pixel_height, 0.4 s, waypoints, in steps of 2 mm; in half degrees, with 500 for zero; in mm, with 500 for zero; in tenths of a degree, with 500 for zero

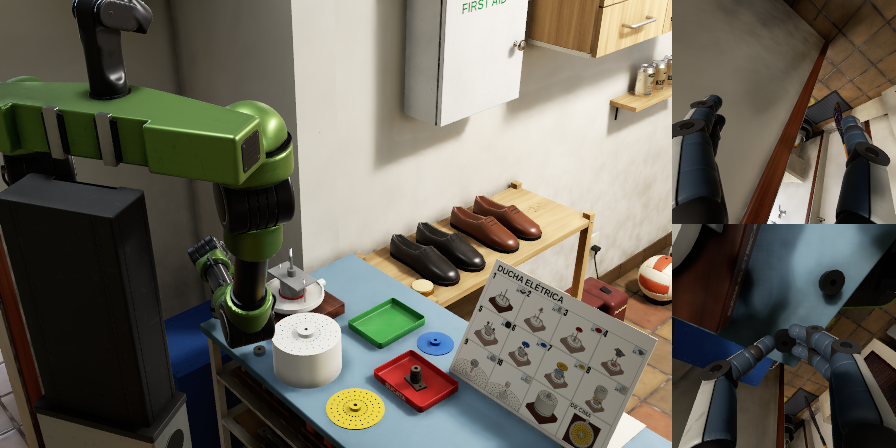R -314 1223 1706, 0 100 0, -27 0 -96, 14, tips 0 -17 144, 12 13 147, -12 15 146. L -855 1017 1924, -21 88 43, -37 33 -87, 126, tips 0 75 145, 12 -74 147, -12 -74 147. Base. Camera 2129, -1 49 87, 100 2 0

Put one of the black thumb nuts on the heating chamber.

R263283509497508500486t500509496i500491497m500493498 L035207556500500500500 B500500500
